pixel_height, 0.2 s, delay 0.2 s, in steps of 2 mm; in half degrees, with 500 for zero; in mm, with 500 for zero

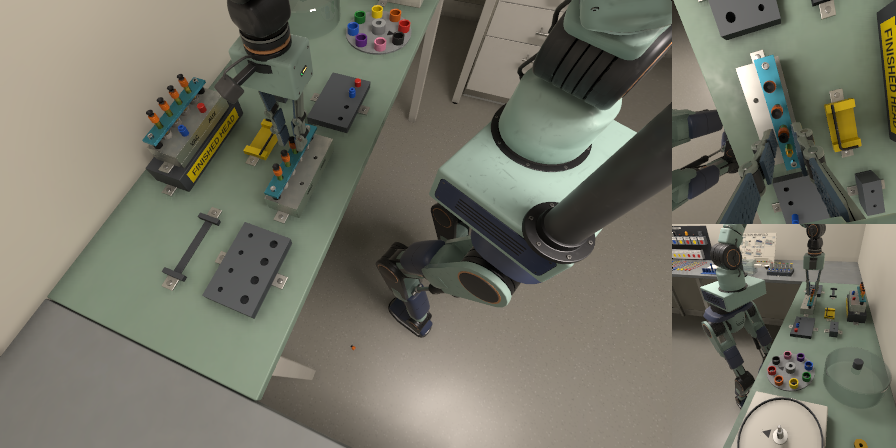R -105 467 407, 0 100 0, -92 0 38, 23. Camera 1430, -5 90 44, 100 5 0

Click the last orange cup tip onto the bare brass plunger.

R296127495496481501500
